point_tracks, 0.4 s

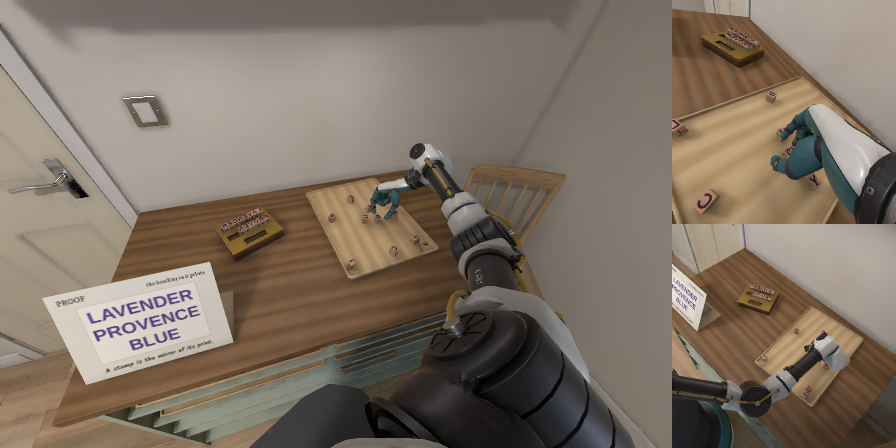R 149 -37 822, -22 86 45, -80 -43 43, 18, tips 15 24 124, 15 70 125, 6 43 74, -10 40 66, -21 39 59. Base. Head -40 42. Camera 1469, 1 -72 -69
0: (391.2, 177.7, 0.768)
1: (384.7, 214.2, 0.814)
2: (374.7, 209.6, 0.830)
3: (0.015, 0.024, 0.124)
4: (0.015, 0.070, 0.125)
5: (0.006, 0.043, 0.074)
6: (-0.010, 0.040, 0.066)
7: (-0.021, 0.039, 0.059)
base: (0.000, 0.000, 0.000)
head: (-0.698, 0.740)

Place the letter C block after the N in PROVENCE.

0: (390.0, 177.3, 0.761)
1: (383.6, 214.1, 0.808)
2: (373.6, 209.4, 0.824)
3: (0.016, 0.024, 0.124)
6: (-0.010, 0.040, 0.065)
base: (0.030, 0.076, -0.160)
head: (-0.695, 0.739)
